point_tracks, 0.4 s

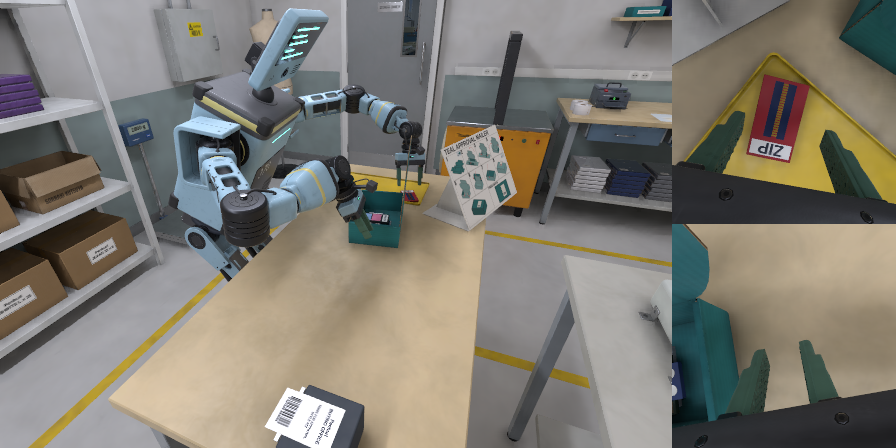R 93 20 1010, 48 80 37, -22 51 -83, 30. L 302 -170 1409, 3 97 26, -100 4 -4, 74. Base. Camera 650, -2 -86 -51
0: (347.8, 196.3, 0.966)
1: (367.9, 225.4, 1.031)
2: (365.5, 234.5, 0.989)
10: (409.1, 152.0, 1.379)
11: (397.0, 182.2, 1.407)
12: (419.6, 181.3, 1.412)
base: (0.000, 0.000, 0.000)

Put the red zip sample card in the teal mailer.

0: (347.9, 196.3, 0.966)
1: (367.9, 225.5, 1.031)
2: (365.6, 234.6, 0.989)
10: (409.0, 161.7, 1.402)
11: (397.0, 191.1, 1.432)
12: (419.3, 190.4, 1.434)
